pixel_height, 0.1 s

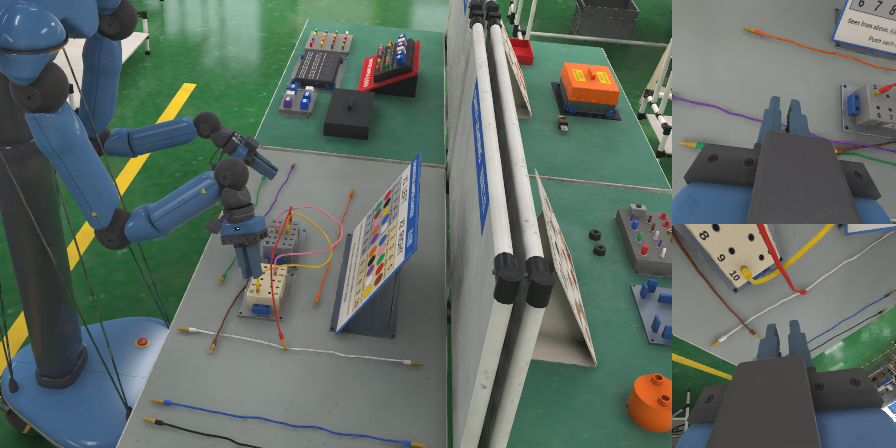R -127 1043 1328, 23 90 -37, 88 -35 -31, 16. L -120 1090 1850, 81 58 -9, -11 0 -99, 12. Base. Camera 1189, 3 56 83, 100 -6 0

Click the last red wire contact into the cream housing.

R265275135492494515500 L271171099 B500500500
